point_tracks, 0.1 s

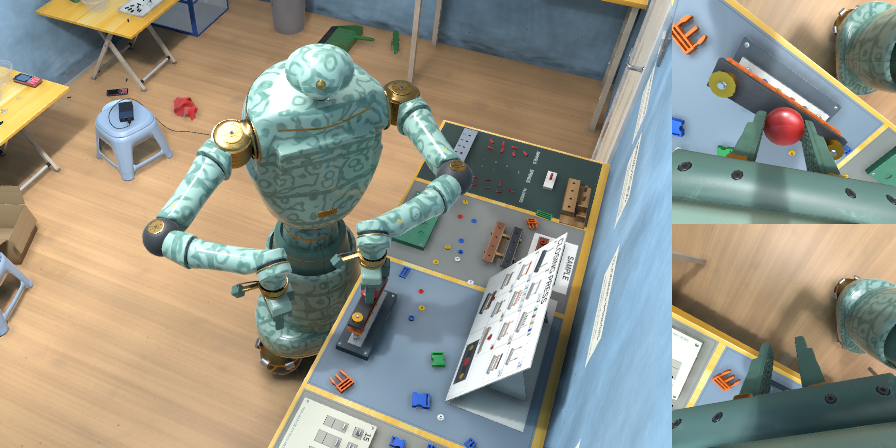R -146 237 1643, -1 69 73, -38 -67 63, 27. L 85 169 1676, -1 69 73, 4 -73 69, 42. Base. Camera 1479, 1 -68 -73
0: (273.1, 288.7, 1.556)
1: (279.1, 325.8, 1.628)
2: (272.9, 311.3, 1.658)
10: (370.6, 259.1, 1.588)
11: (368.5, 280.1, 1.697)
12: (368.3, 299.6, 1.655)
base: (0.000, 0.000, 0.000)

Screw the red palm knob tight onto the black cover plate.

0: (273.4, 288.7, 1.556)
1: (279.3, 325.8, 1.628)
2: (273.1, 311.3, 1.658)
10: (371.1, 259.7, 1.589)
11: (373.5, 283.1, 1.692)
12: (364.0, 297.4, 1.661)
